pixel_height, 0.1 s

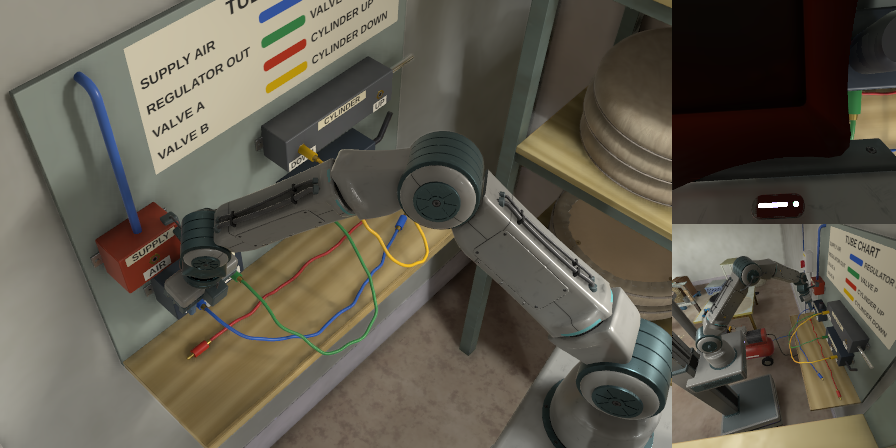R -237 1040 749, -21 95 21, 68 -1 73, 25. Base. Camera 1179, -1 75 66, 100 1 0

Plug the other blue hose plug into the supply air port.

R198303151498487492500 B500500500
